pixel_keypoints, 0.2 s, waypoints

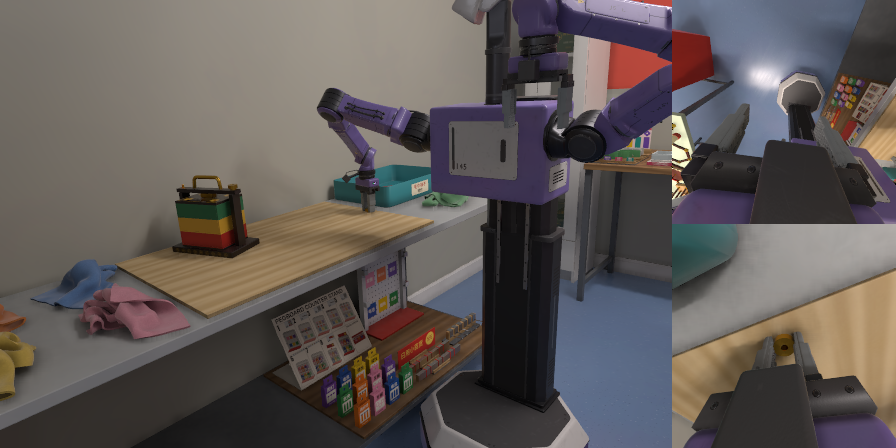R 129 -62 1907, 8 96 28, 54 19 -82, 28. L 385 -198 933, 8 96 28, -69 -15 70, 94. Base. Camera 510, -8 -96 -28

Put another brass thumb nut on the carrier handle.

R530429499530473493533474505 L699249500 B500500500
